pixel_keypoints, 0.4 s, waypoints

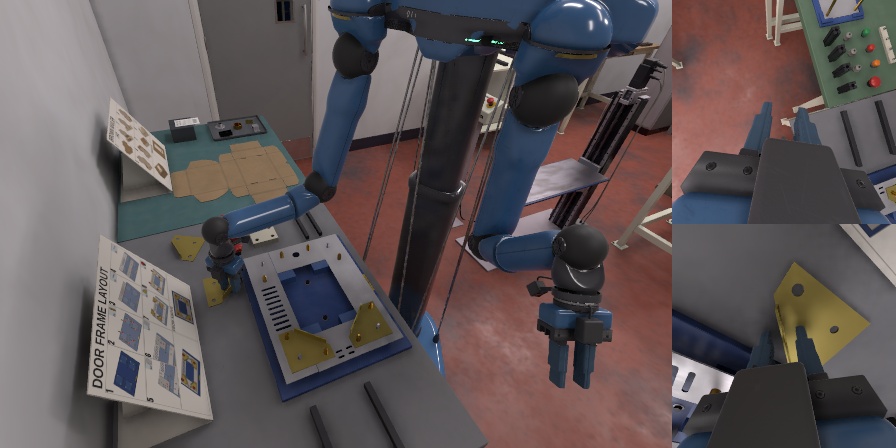R -318 188 1075, -3 76 64, -94 -24 25, 30. L 395 260 604, -3 100 7, -100 -3 -1, 30. Base. Camera 861, 3 -77 -64

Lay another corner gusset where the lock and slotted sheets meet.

R388550501398593504391590497 L736624500 B500500500
